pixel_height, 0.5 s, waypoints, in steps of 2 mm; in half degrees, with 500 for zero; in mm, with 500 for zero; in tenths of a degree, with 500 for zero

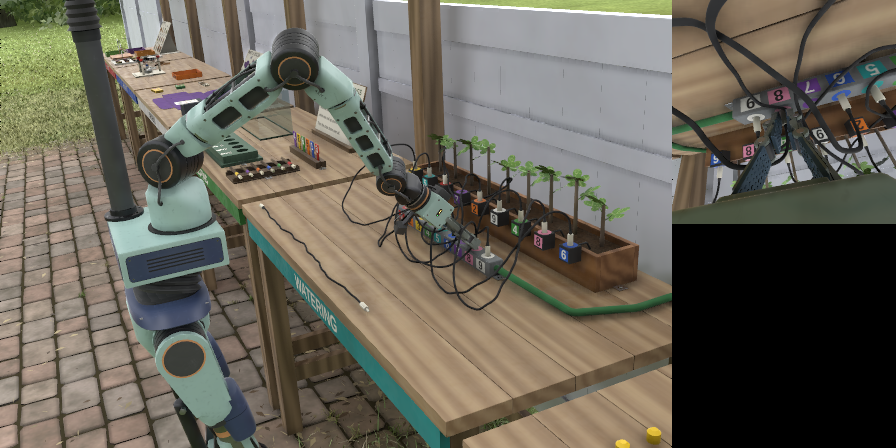R 260 668 1549, 65 71 27, -38 -1 93, 10. Base. Camera 1595, -3 36 93, 100 9 0

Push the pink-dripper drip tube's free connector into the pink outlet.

R469239463500500499516 B500500500
